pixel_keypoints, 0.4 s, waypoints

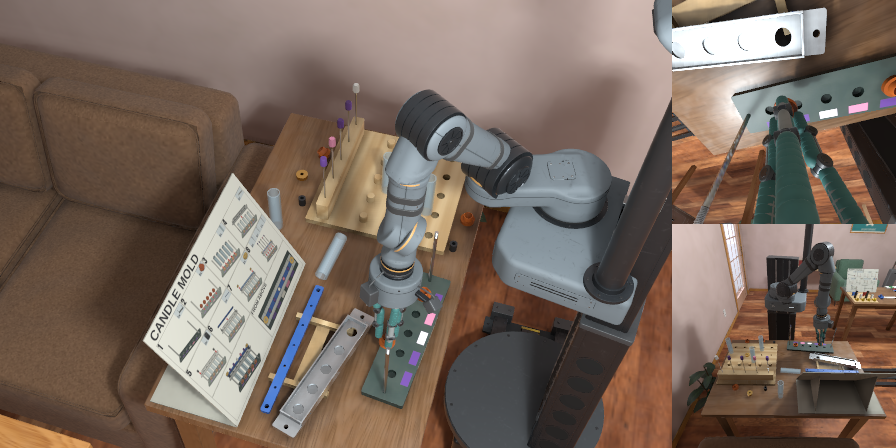R 105 226 1623, -4 73 69, -8 -69 72, 21. Base. Camera 1498, -1 -62 -78

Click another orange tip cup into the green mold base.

R561648493557714495555695491 B500500500
